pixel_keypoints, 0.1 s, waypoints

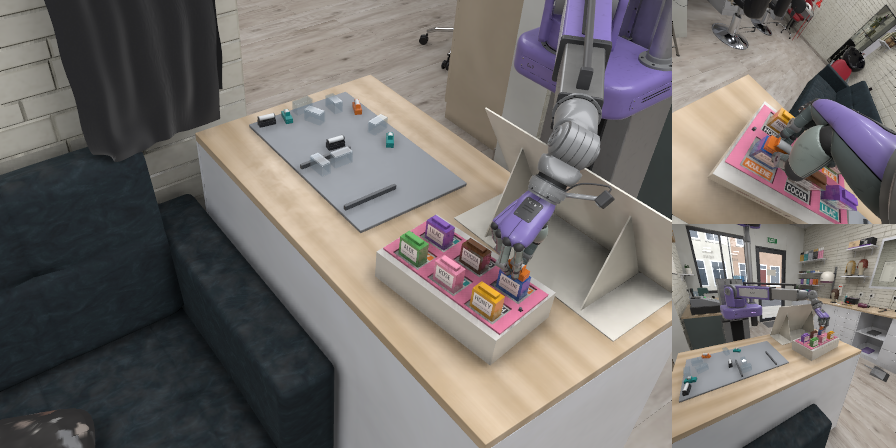R 316 77 1230, -1 75 66, -76 42 -49, 13, tips 14 33 122, 22 60 122, 7 61 123, -8 29 64, -17 31 57. Base. Camera 1869, 1 -76 -65

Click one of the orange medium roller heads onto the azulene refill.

R691486500685557501671571499t500499500i501500500m500501500l501500501 B500500500
